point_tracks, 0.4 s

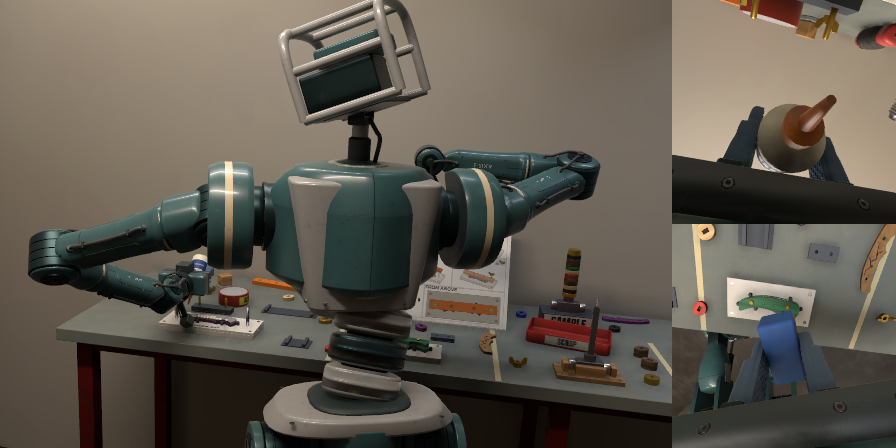R 187 68 1460, -5 97 22, 98 1 19, 30. L -331 116 1632, 18 -18 97, -98 -6 17, 39. Base. Camera 1388, 5 -98 -21
0: (424.8, 200.1, 1.434)
1: (409.4, 254.0, 1.456)
2: (431.2, 254.0, 1.465)
10: (179.8, 283.8, 1.516)
11: (188.1, 269.5, 1.637)
12: (211.2, 271.3, 1.627)
base: (0.000, 0.000, 0.000)

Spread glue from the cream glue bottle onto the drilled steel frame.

0: (424.9, 200.1, 1.434)
1: (411.4, 253.9, 1.456)
2: (429.4, 254.0, 1.464)
10: (199.3, 266.5, 1.508)
11: (206.8, 264.5, 1.631)
12: (226.7, 255.2, 1.622)
